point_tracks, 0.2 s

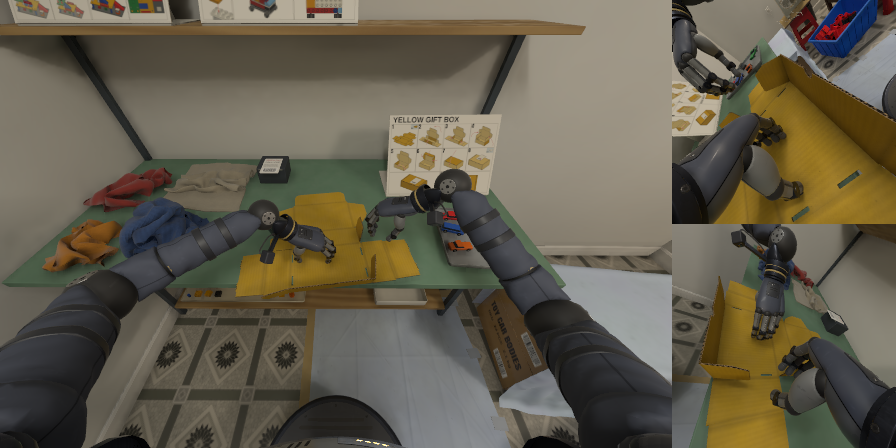R 128 30 632, -12 72 69, -92 -35 20, 31, tips 15 24 124, 21 70 125, 4 70 126, -12 71 122, -27 73 109. L -65 108 678, 1 62 79, -100 2 0, 71, tips 15 -2 124, 20 -86 125, 4 -89 125, -12 -90 122, -27 -90 109. Base. Head 0 46. Camera 576, 0 -70 -71
0: (393.1, 200.0, 0.550)
1: (389.1, 236.7, 0.627)
2: (371.8, 230.3, 0.637)
3: (0.015, 0.024, 0.124)
4: (0.021, 0.070, 0.125)
5: (0.004, 0.070, 0.126)
6: (-0.012, 0.071, 0.122)
7: (-0.027, 0.073, 0.109)
10: (309.4, 236.0, 0.584)
11: (298.4, 258.9, 0.678)
12: (328.4, 258.2, 0.678)
13: (0.015, -0.002, 0.124)
14: (0.020, -0.086, 0.125)
15: (0.004, -0.089, 0.125)
16: (-0.012, -0.090, 0.122)
17: (-0.027, -0.090, 0.109)
base: (0.000, 0.000, 0.000)
head: (0.001, 0.799)

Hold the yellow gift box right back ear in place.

0: (378.7, 191.1, 0.581)
1: (379.8, 226.0, 0.660)
2: (362.1, 223.5, 0.664)
3: (0.015, 0.023, 0.125)
4: (0.021, 0.071, 0.126)
7: (-0.027, 0.074, 0.109)
10: (309.3, 241.4, 0.601)
11: (298.3, 263.4, 0.694)
12: (326.9, 262.9, 0.695)
13: (0.015, -0.006, 0.124)
14: (0.021, -0.089, 0.125)
17: (-0.028, -0.092, 0.109)
